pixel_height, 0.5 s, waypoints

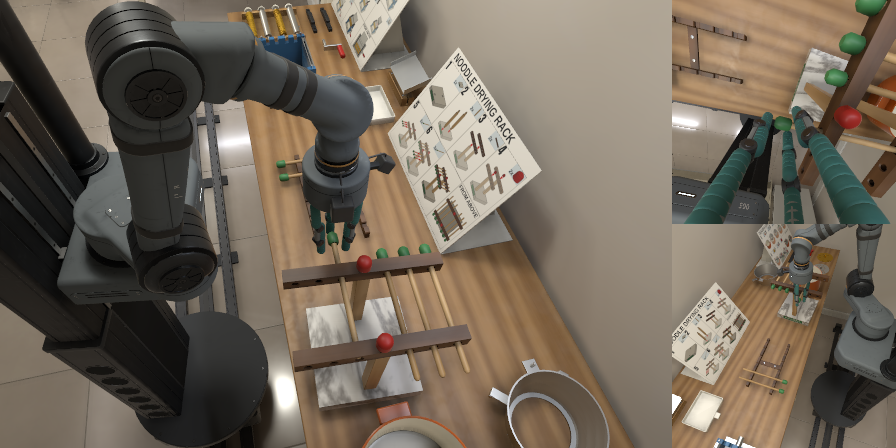R 16 670 438, 0 100 -2, 93 -1 -36, 36. Base. Camera 900, 3 82 58, 100 -3 0

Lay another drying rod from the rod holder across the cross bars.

R330233230499498500506 B500499500
